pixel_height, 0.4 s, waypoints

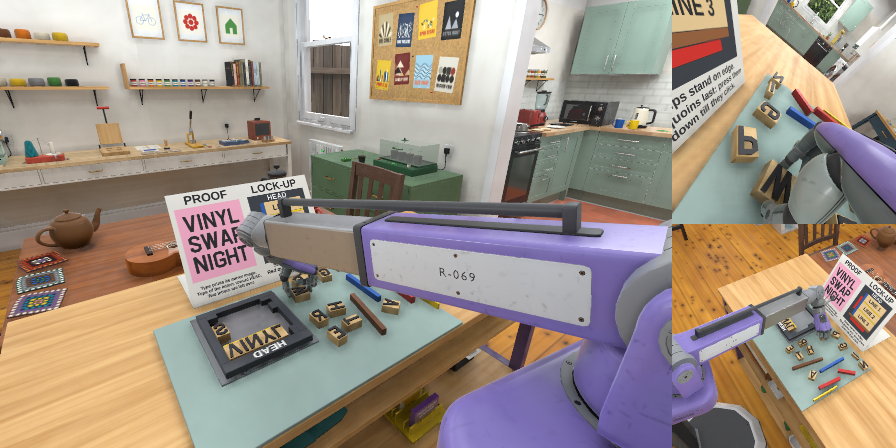R -86 519 791, 0 100 0, 91 0 41, 21, tips 15 16 122, 16 70 123, 6 35 84, -8 31 76, -17 31 67. Base. Camera 550, 0 38 92, 100 -1 0

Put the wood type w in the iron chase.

R299282057500492500484t501508499i500494499m500498494r500498494l501499495 B500500500
